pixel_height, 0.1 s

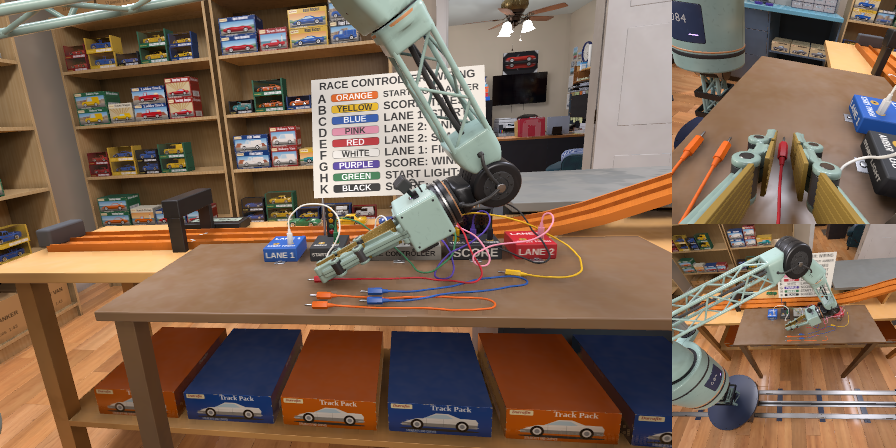R -31 273 725, -88 47 6, 7 0 100, 20. Base. Camera 303, -2 25 97, 100 7 0

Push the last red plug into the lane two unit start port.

R329268027500500499499 B500500500
